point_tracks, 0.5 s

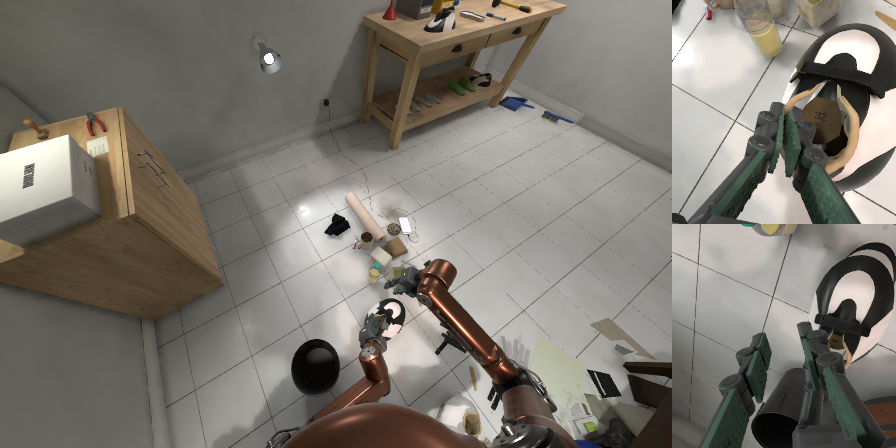R 227 257 897, -31 40 86, 85 52 7, 32. L 161 416 984, 16 -11 98, 69 72 -3, 3. Head -17 57. Camera 1280, 0 -54 -84
0: (409.8, 282.1, 0.793)
1: (386.4, 284.0, 0.895)
2: (397.2, 290.4, 0.898)
10: (371.7, 334.0, 0.866)
11: (373.6, 319.6, 0.984)
12: (369.9, 315.7, 0.984)
head: (-0.302, 1.002)

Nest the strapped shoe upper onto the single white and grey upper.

0: (409.7, 282.1, 0.793)
1: (386.4, 284.0, 0.895)
2: (397.2, 290.4, 0.899)
10: (372.5, 334.0, 0.875)
11: (374.0, 319.5, 0.992)
12: (370.8, 316.2, 0.993)
head: (-0.299, 1.002)
